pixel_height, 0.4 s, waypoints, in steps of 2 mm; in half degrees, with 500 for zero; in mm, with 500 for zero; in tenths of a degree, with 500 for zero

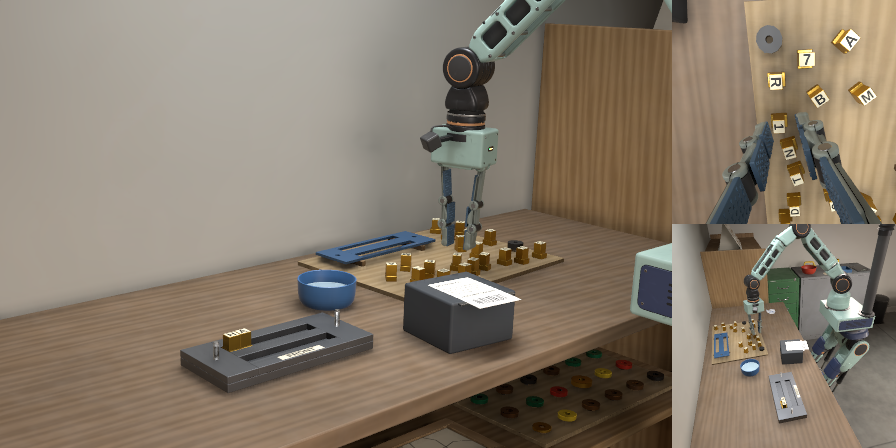R 217 407 1538, 0 100 0, -82 0 57, 28. Base. Camera 1298, 1 25 97, 100 -2 0

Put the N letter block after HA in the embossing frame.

R476239436500497500500 B500500500
